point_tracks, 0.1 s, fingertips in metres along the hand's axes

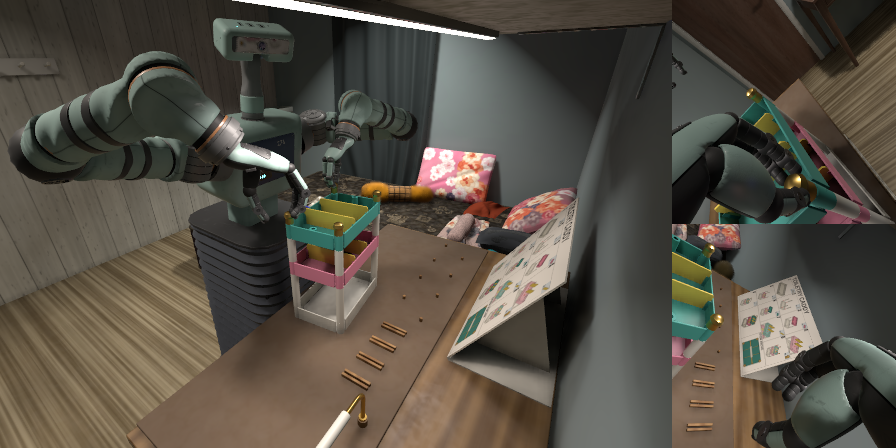R -84 -17 484, 11 88 46, 95 -22 20, 30, tips 13 18 104, 18 61 105, 4 61 105. L -7 -109 852, 1 89 45, 48 -40 79, 12, tips 12 -26 104, 18 -50 106, 4 -52 105. Base. Camera 1374, -2 -90 -44
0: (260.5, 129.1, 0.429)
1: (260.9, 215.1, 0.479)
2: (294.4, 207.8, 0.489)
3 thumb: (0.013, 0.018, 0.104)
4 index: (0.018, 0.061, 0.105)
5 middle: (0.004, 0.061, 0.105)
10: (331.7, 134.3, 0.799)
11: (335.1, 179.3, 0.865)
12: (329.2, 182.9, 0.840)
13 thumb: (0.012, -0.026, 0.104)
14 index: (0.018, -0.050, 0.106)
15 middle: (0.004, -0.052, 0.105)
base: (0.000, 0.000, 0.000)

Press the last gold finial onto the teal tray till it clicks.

0: (260.7, 128.9, 0.429)
1: (261.1, 214.9, 0.479)
2: (294.4, 207.6, 0.489)
10: (331.8, 138.6, 0.803)
11: (334.1, 183.7, 0.865)
12: (330.4, 186.1, 0.849)
13 thumb: (0.015, -0.050, 0.095)
14 index: (0.016, -0.033, 0.099)
15 middle: (0.004, -0.044, 0.102)
